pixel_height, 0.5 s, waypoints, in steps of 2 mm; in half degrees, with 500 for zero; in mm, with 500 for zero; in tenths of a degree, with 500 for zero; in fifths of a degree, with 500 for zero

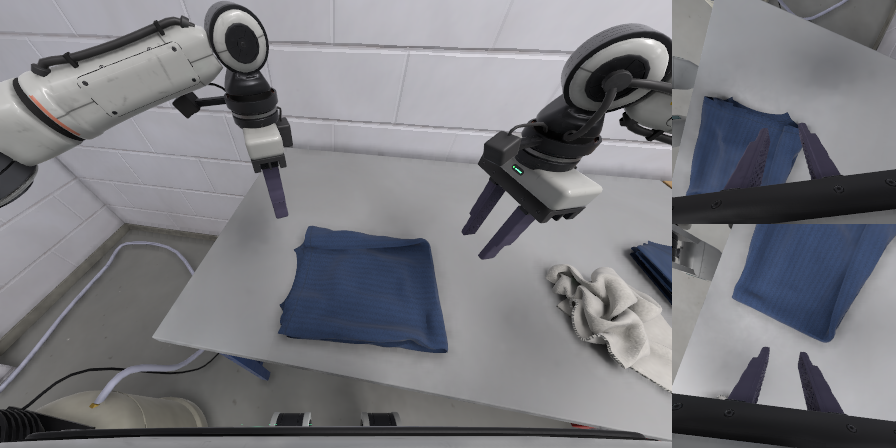R 257 318 247, 0 100 0, -17 0 99, 44. L -116 309 335, 0 100 -1, -35 1 94, 44. Base. Head 0 48. Camera 1288, 0 74 67, 100 0 0

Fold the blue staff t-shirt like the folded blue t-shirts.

R461246484500521500500 L280201488500523500500 B500500500
